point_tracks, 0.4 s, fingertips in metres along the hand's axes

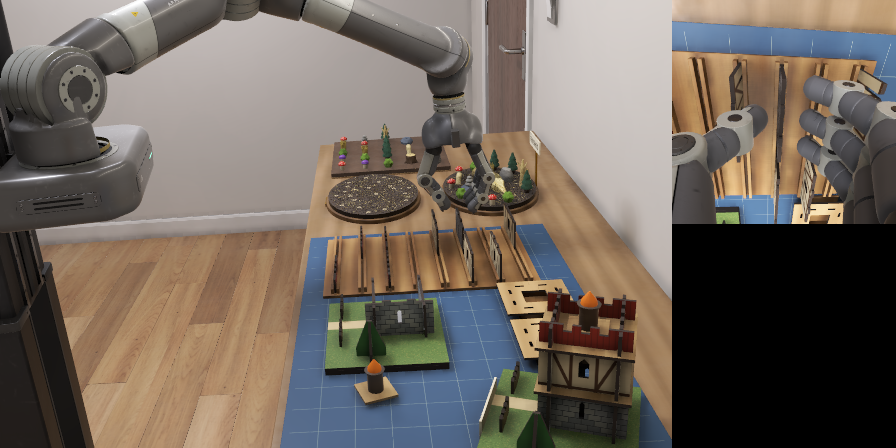R 236 -51 1480, 14 92 37, 99 -12 -7, 27, tips 0 -27 176, 30 25 178, 0 24 178, -30 25 178. Base. Camera 624, -8 -93 -37
0: (451.4, 137.4, 1.437)
1: (444.4, 198.3, 1.482)
2: (468.8, 195.2, 1.479)
3 thumb: (0.000, -0.027, 0.176)
4 index: (0.030, 0.025, 0.178)
5 middle: (0.000, 0.024, 0.178)
6 ring: (-0.030, 0.025, 0.178)
base: (0.000, 0.000, 0.000)

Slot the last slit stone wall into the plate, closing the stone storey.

0: (451.6, 141.8, 1.441)
1: (446.6, 202.1, 1.486)
2: (467.2, 199.6, 1.483)
3 thumb: (0.000, -0.021, 0.176)
4 index: (0.030, 0.020, 0.178)
5 middle: (0.000, 0.021, 0.178)
6 ring: (-0.030, 0.021, 0.178)
